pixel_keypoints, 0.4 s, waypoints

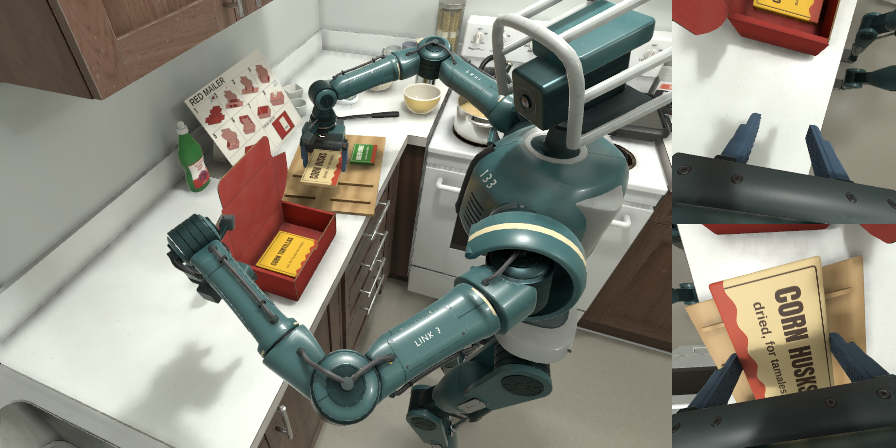R -32 -170 1163, 1 73 68, -98 -13 15, 101. L -188 140 775, 11 56 82, 93 24 -29, 55. Base. Camera 788, -3 -73 -69

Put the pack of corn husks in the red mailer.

R482379427503442429464432436 L379563500 B500500500
